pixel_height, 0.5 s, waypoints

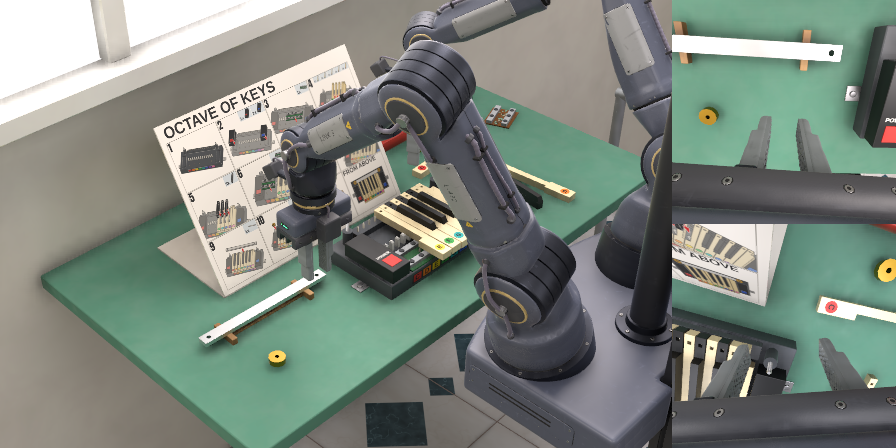R 138 1031 1644, 0 100 -1, 41 1 91, 68. L -48 1026 1292, 1 100 0, 76 0 65, 25. Base. Camera 1132, -1 59 81, 100 2 0

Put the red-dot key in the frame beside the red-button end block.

R431139078501534500500 L316266106501499501500 B500500500
